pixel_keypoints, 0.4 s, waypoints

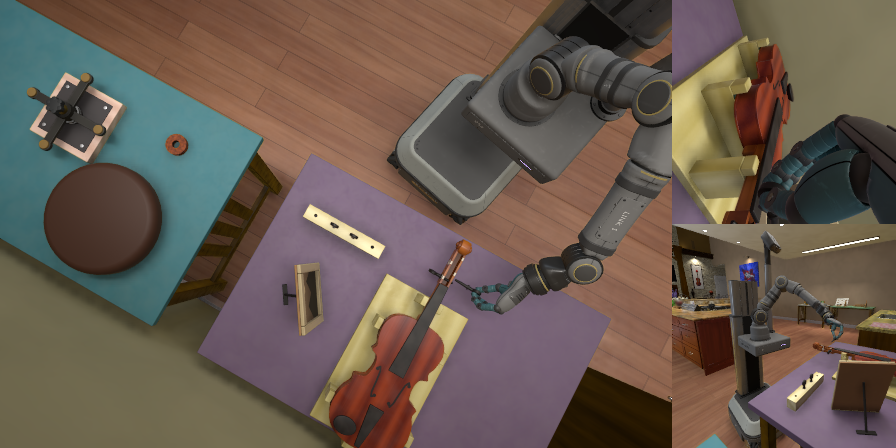R 317 154 955, -57 -7 82, -54 78 -31, 1, tips 13 33 104, 18 45 105, 8 47 105. Base. Camera 1108, 0 -8 -100

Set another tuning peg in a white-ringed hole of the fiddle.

R696608575643592550641599550t506534480i498475486m497487493 B500500500
